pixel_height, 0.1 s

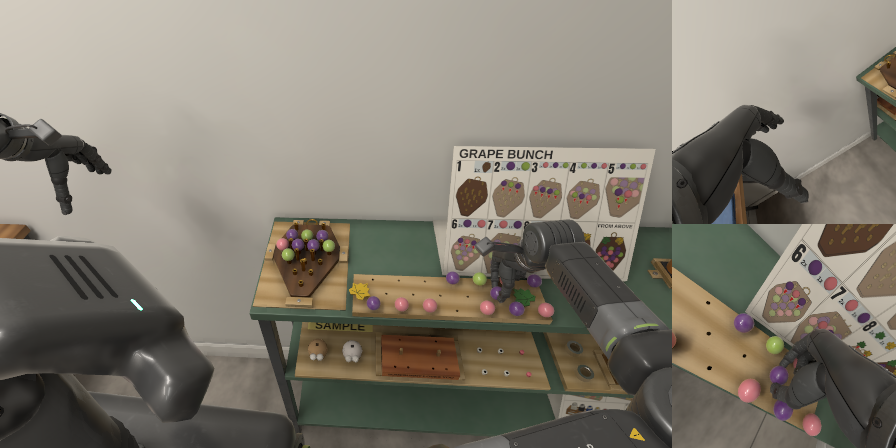R 338 673 480, -1 97 -24, 5 24 97, 14, tips 15 26 124, 15 67 126, 7 44 69, -9 40 61, -21 39 56. L -477 424 548, 0 100 0, -11 0 -99, 96, tips 15 12 123, 21 -106 124, 4 -106 125, -13 -107 122, -28 -104 102. Base. Camera 714, -2 70 72, 100 2 0

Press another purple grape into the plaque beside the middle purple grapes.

R499286054500500500486t501507499i501494499m500500497r499501498l500501499 L085186290 B500500500
